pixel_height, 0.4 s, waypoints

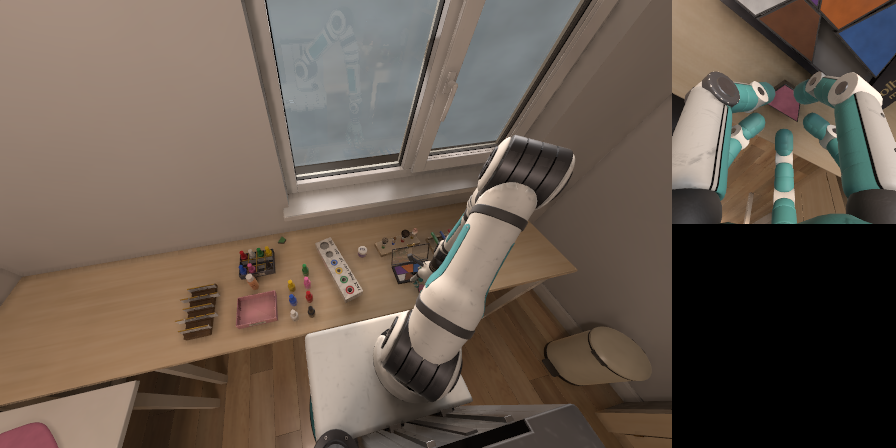R 362 871 386, 0 100 0, 100 0 -9, 37, tips 0 -26 147, 26 -8 146, 16 21 147, -15 21 146, -25 -8 147. Base. Camera 908, 0 77 63, 100 0 0

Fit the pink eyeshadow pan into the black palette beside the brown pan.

R422286019501500500493t500503499i497500500m498497499r501498499l503501499 B500500500
